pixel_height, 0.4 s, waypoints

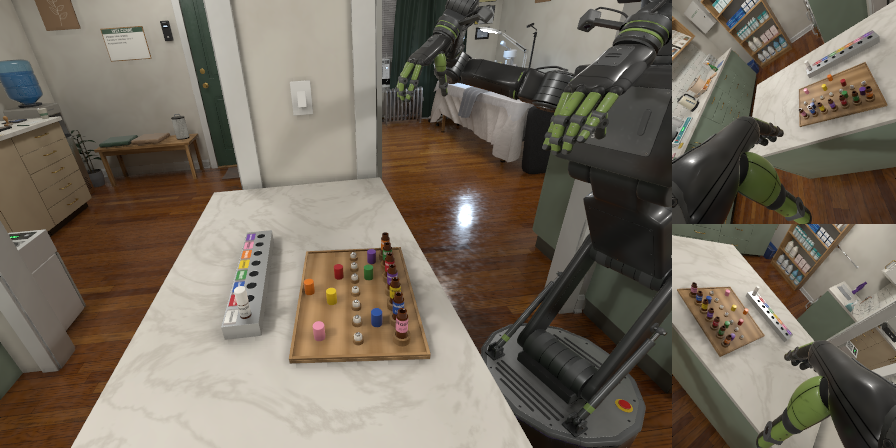R 223 149 950, 0 100 0, -91 0 -40, 96, tips 15 -12 123, 21 106 124, 4 106 125, -13 107 122, -28 104 102. L 387 174 572, 0 100 0, 91 0 41, 96, tips 15 12 123, 21 -106 124, 4 -106 125, -13 -107 122, -28 -104 102. Base. Camera 511, -3 48 88, 100 6 0

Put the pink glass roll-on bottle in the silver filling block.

R424094361500500500500 L575139336500500500500 B581556501
